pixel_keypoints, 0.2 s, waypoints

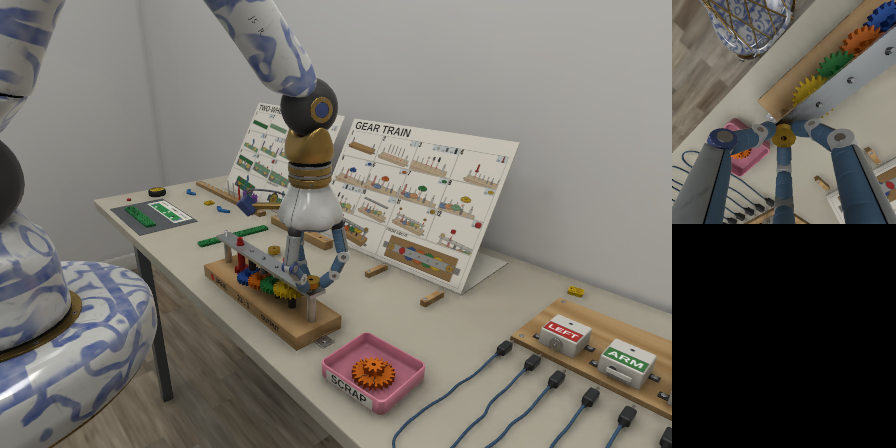R -38 82 651, -1 93 37, 51 -31 80, 21, tips 0 -19 146, 17 9 147, -16 9 147. Base. Camera 415, 1 -93 -37

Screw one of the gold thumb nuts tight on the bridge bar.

R473467500466583515483577484t500510496i484494492m515492492 B500500500
